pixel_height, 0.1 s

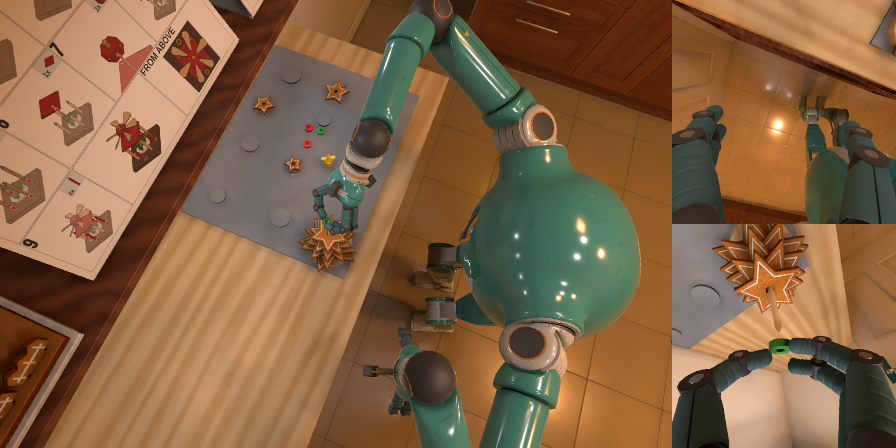R -7 843 271, -36 82 -45, 61 -16 -77, 15, tips 0 -20 130, 12 13 131, -12 11 130. L 140 829 -37, -1 100 -1, 10 1 100, 126, tips 0 75 145, 12 -74 147, -12 -74 147. Base. Camera 1058, 2 95 31, 100 -2 0

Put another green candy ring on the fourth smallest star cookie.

R328224200500500500498t500502499i500497499m500501500 L399369229 B500500500
